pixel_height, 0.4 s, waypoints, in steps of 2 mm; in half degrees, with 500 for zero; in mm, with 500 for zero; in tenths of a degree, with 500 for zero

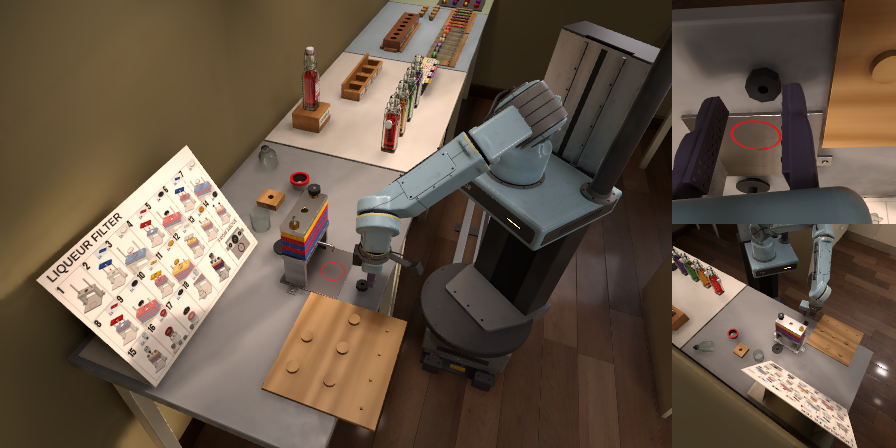R 88 778 634, -1 100 1, -20 1 -98, 39. Base. Camera 1689, 1 69 72, 100 -1 0

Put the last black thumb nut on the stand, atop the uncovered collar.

R361287436500501500501 B500500500
